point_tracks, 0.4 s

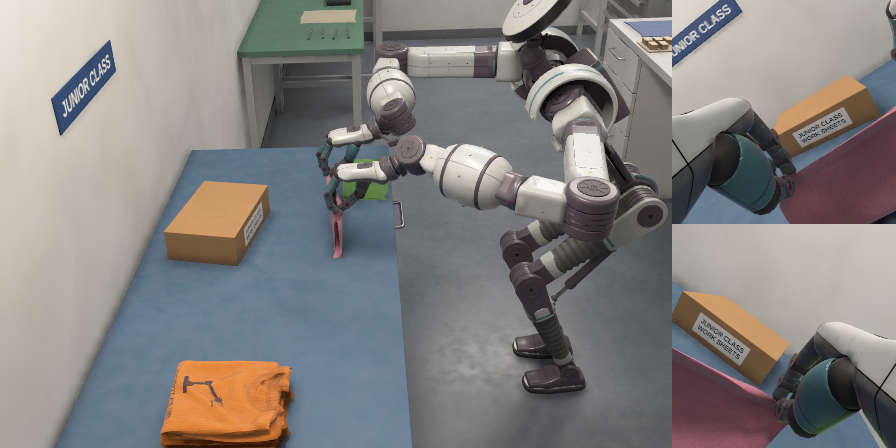R -17 -156 2161, -38 79 48, -92 -34 -18, 0, tips 21 53 151, 30 68 154, 6 67 153. L 7 -46 1959, -38 79 48, 92 34 17, 0, tips 23 -51 151, 31 -68 154, 6 -64 152. Base. Camera 1892, -4 -86 -51
0: (345.0, 134.9, 2.104)
1: (332.3, 170.9, 2.163)
2: (326.0, 168.6, 2.159)
3: (0.021, 0.053, 0.151)
4: (0.030, 0.068, 0.154)
5: (0.006, 0.067, 0.153)
10: (355.4, 168.0, 1.901)
11: (341.0, 206.8, 1.960)
12: (334.1, 204.2, 1.957)
13: (0.023, -0.051, 0.151)
14: (0.031, -0.068, 0.154)
15: (0.006, -0.064, 0.152)
base: (0.000, 0.000, 0.000)

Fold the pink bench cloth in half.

0: (348.5, 139.8, 2.112)
1: (334.8, 175.3, 2.170)
2: (328.5, 172.8, 2.167)
3: (0.025, 0.072, 0.143)
4: (0.029, 0.054, 0.148)
5: (0.006, 0.063, 0.150)
10: (359.4, 170.3, 1.905)
11: (344.2, 208.8, 1.963)
12: (337.2, 206.1, 1.960)
13: (0.024, -0.070, 0.144)
14: (0.029, -0.053, 0.148)
15: (0.006, -0.061, 0.151)
